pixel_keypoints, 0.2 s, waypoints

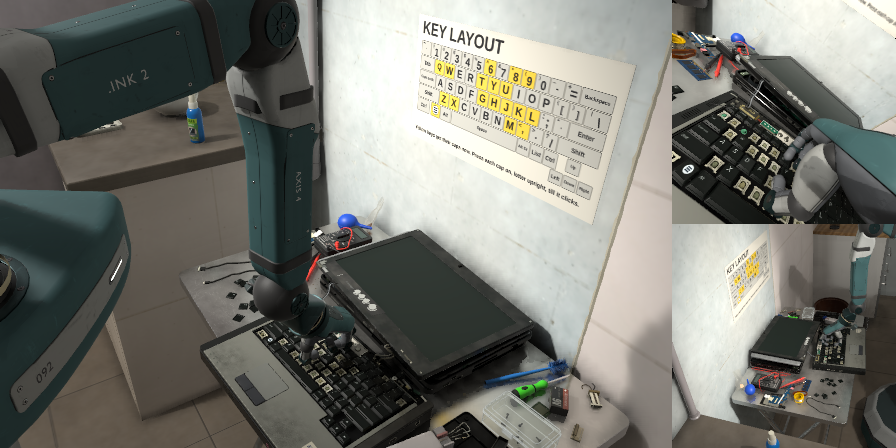R -19 224 933, -13 81 57, 80 -25 54, 15, tips 17 26 107, 17 68 108, 7 44 74. Base. Camera 695, 0 -86 -51

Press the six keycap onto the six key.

R497619501479702499497688502t500500500i500500500m500500500 B500500500
